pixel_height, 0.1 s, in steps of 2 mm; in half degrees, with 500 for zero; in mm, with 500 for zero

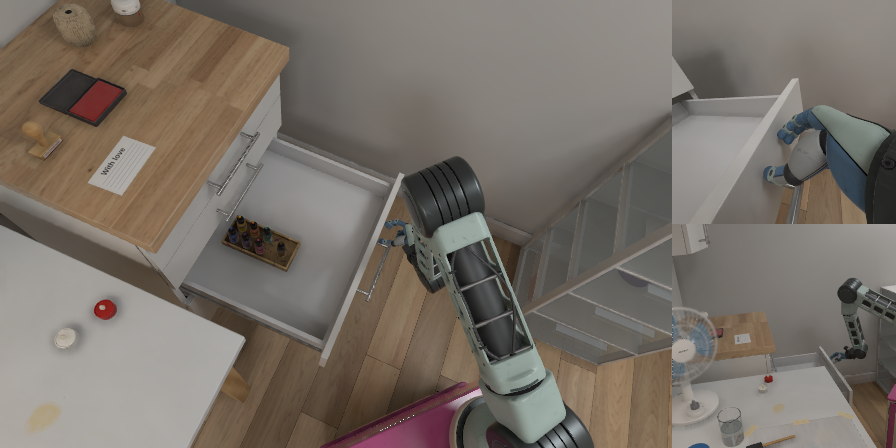R 243 1103 534, -73 61 32, 40 1 92, 40, tips 13 13 105, 19 65 105, 6 66 106, -8 34 55, -18 33 50. Camera 1631, 8 89 45, 100 -9 0

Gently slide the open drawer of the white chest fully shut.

R377229263500499501501t500500500i500501500m500501500r500500500l500500499
